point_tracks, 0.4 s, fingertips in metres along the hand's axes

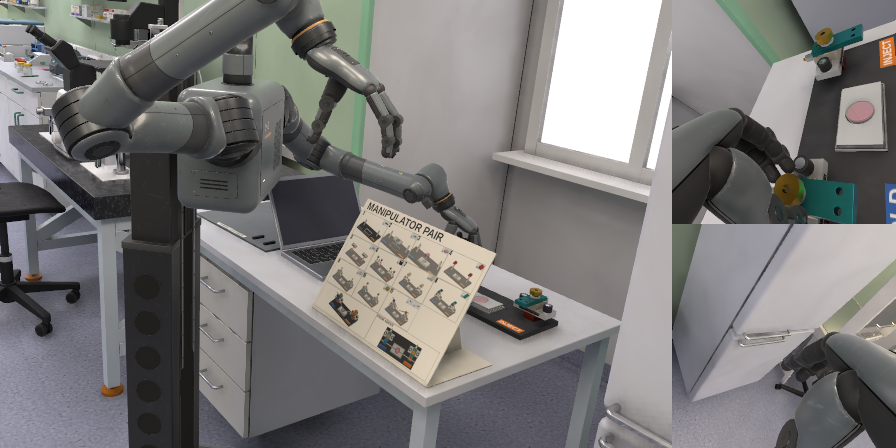R 24 -121 973, -7 95 31, 95 16 -27, 96, tips 17 -13 122, 29 106 123, 6 107 125, -18 107 121. L 331 85 1818, -9 95 31, -97 -15 18, 32, tips 17 -22 123, 26 -70 125, 6 -71 125, -13 -41 67. Base. Camera 715, 7 -95 -31
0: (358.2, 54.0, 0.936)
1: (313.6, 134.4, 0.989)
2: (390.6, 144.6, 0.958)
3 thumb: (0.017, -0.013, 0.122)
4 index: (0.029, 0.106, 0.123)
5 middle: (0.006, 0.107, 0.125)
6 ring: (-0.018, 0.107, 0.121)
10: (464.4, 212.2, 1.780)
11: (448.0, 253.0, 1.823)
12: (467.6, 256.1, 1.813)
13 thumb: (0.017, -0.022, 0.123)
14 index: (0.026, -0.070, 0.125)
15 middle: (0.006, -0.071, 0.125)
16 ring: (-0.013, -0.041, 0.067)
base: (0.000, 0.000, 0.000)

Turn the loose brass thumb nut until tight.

0: (358.2, 53.9, 0.935)
1: (313.6, 134.3, 0.989)
2: (390.6, 144.5, 0.957)
4 index: (0.029, 0.106, 0.124)
10: (465.0, 212.9, 1.780)
11: (453.1, 254.1, 1.822)
12: (463.5, 256.3, 1.813)
13 thumb: (0.017, -0.034, 0.122)
14 index: (0.025, -0.059, 0.123)
15 middle: (0.006, -0.061, 0.123)
16 ring: (-0.013, -0.041, 0.066)
